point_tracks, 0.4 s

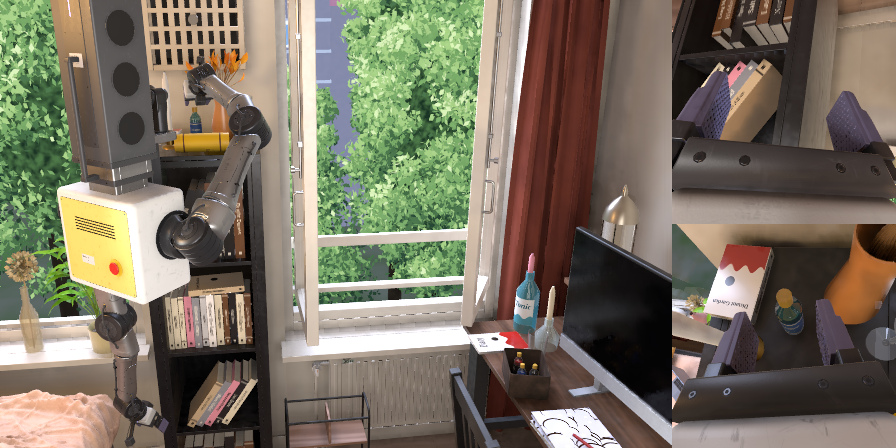R -478 -429 2111, -31 21 93, 93 -12 34, 57. L -661 716 2211, 25 62 75, -92 -9 38, 94. Base. Camera 1973, 0 -94 -33
0: (199.3, 83.4, 2.000)
1: (184.1, 98.6, 2.098)
2: (206.7, 97.4, 2.125)
10: (134.5, 409.2, 2.122)
11: (138.4, 419.1, 2.233)
12: (164.0, 425.7, 2.190)
base: (0.000, 0.000, 0.000)

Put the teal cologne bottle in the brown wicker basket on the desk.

0: (197.8, 89.8, 2.039)
1: (185.4, 104.3, 2.140)
2: (202.7, 103.4, 2.161)
10: (134.5, 409.2, 2.122)
11: (138.3, 419.0, 2.233)
12: (163.9, 425.7, 2.190)
